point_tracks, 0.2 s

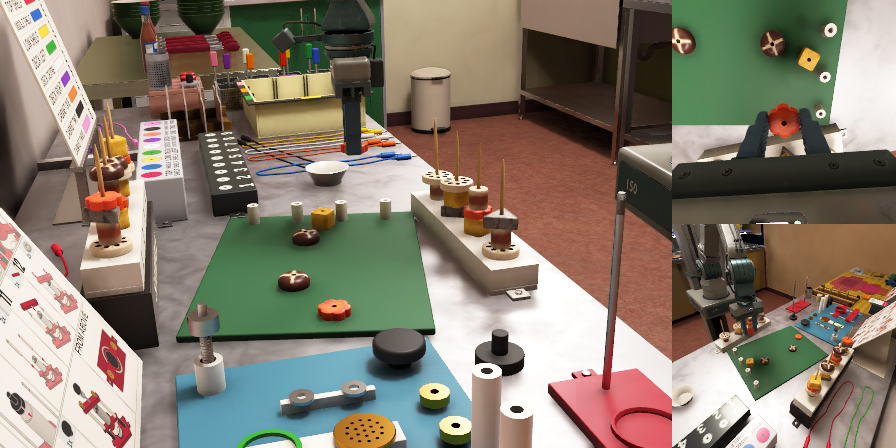R 23 -114 1086, 5 94 34, -5 -34 94, 34. Base. Camera 422, -5 -94 -35
0: (347.8, 54.3, 1.045)
1: (353.1, 146.1, 1.061)
2: (350.3, 137.0, 1.111)
base: (0.000, 0.000, 0.000)

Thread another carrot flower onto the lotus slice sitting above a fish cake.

0: (376.0, 35.3, 1.062)
1: (383.1, 125.6, 1.079)
2: (375.8, 117.7, 1.128)
